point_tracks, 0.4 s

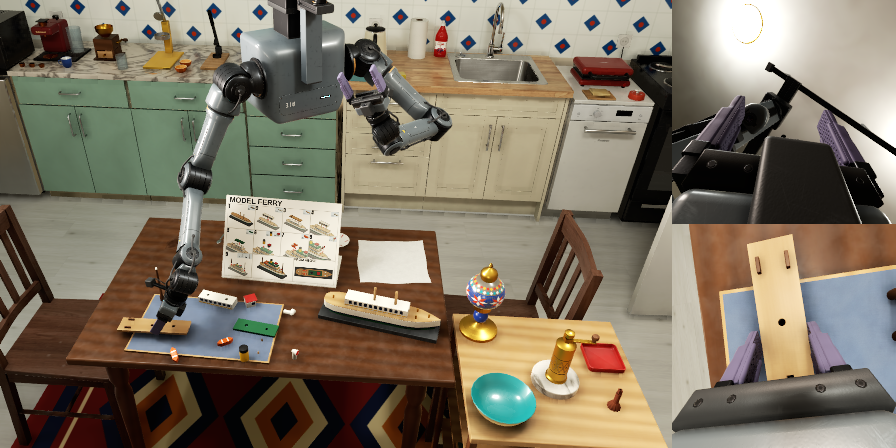R -569 318 1893, -52 69 50, 5 -56 82, 57. L 60 -420 1659, -44 -66 -61, 84 -7 -53, 94. Base. Camera 1379, 1 -83 -56
0: (172.2, 298.7, 1.832)
1: (154.1, 330.6, 1.861)
2: (161.3, 313.8, 1.924)
10: (373.2, 107.2, 1.732)
11: (374.1, 69.7, 1.629)
12: (339.1, 77.8, 1.690)
base: (0.000, 0.000, 0.000)

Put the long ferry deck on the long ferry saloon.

0: (168.1, 277.9, 1.785)
1: (150.1, 309.7, 1.818)
2: (156.7, 295.3, 1.873)
10: (373.1, 107.3, 1.732)
11: (374.0, 69.7, 1.629)
12: (339.0, 77.8, 1.690)
